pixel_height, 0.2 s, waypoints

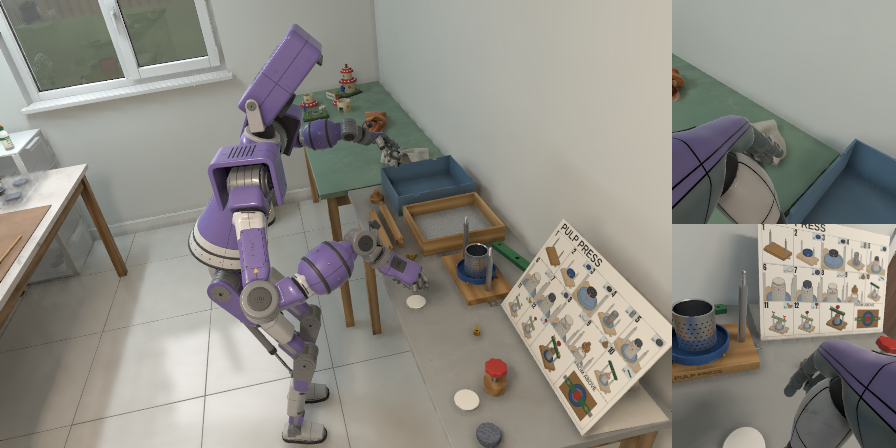R 101 894 1059, 15 93 33, 88 2 -47, 43, tips 15 7 124, 15 87 125, 6 44 74, -10 40 66. L 127 856 1836, 59 77 -24, -38 0 -93, 96, tips 15 12 123, 21 -106 124, 4 -106 125, -13 -107 122. Base. Camera 998, -7 54 84, 99 12 0

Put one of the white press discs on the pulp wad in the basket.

R412286077474510513501t500500500i500500500m500500499r500500500 L392152142500500500500i500500500m500500500 B500500500
